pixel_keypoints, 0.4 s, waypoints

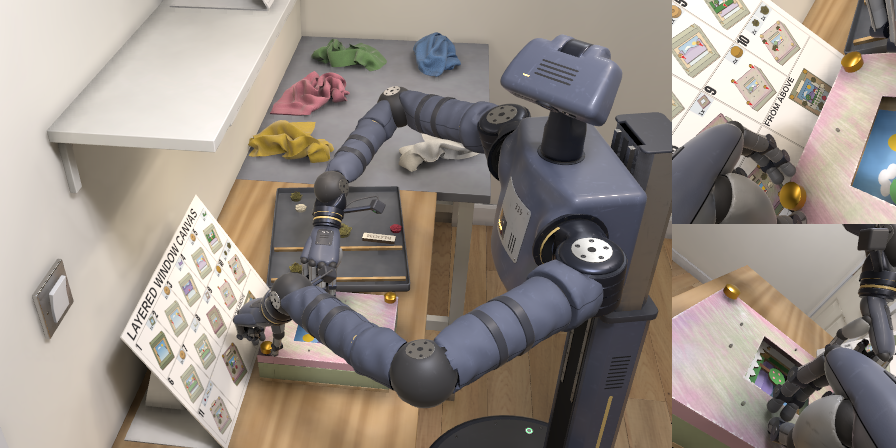R -16 144 1646, -3 93 35, -14 35 -93, 2, tips 15 40 124, 24 56 125, 6 56 126, -10 40 66, -21 39 60. L -133 228 1528, 2 81 58, 70 40 -58, 32, tips 14 -23 125, 23 -70 126, 7 -71 125, -10 -41 65, -22 -40 57. Base. Camera 1165, -2 -81 -59

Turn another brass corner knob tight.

R493530506494603512491616500t500479504i500500500m500500500r500500500l500500500 L425606500441680507418674493t500500500i500500500m500500500r500501501l500500502 B500500500
